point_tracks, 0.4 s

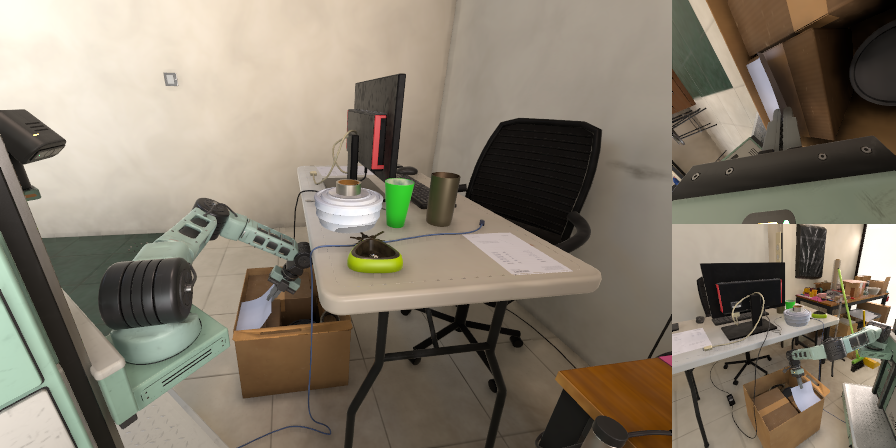R -246 278 1126, -59 75 30, 81 53 26, 2. Camera 1082, 2 -92 -38
0: (287.1, 274.4, 1.090)
1: (267.5, 295.3, 1.123)
2: (272.4, 297.9, 1.129)

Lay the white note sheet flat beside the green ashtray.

0: (268.8, 255.8, 1.051)
1: (255.4, 278.3, 1.104)
2: (260.1, 280.9, 1.104)
